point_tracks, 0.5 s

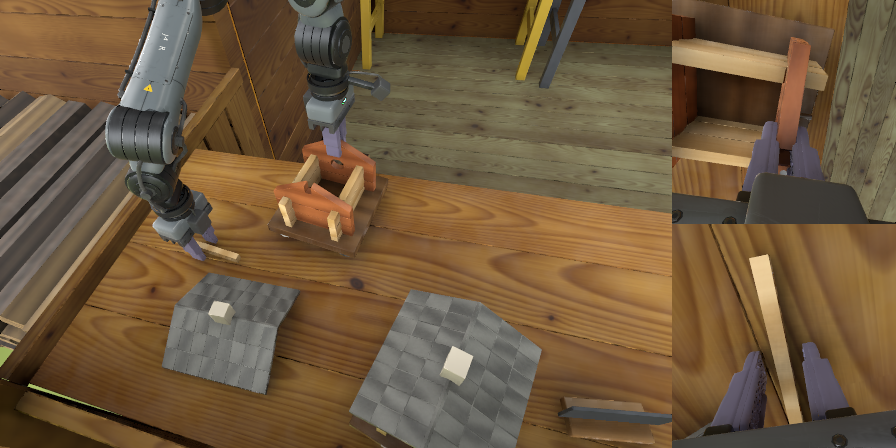R -271 44 751, 9 59 80, 37 -76 53, 34. L 1 -152 714, 9 59 80, 40 -76 51, 14. Camera 621, -9 -59 -80
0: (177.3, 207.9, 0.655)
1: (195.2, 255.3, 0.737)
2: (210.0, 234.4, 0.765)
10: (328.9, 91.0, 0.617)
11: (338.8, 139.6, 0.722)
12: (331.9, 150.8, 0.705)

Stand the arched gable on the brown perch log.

0: (177.4, 207.9, 0.655)
1: (200.0, 248.6, 0.746)
2: (205.5, 240.8, 0.757)
10: (329.0, 91.0, 0.617)
11: (341.9, 134.6, 0.730)
12: (328.6, 156.2, 0.697)
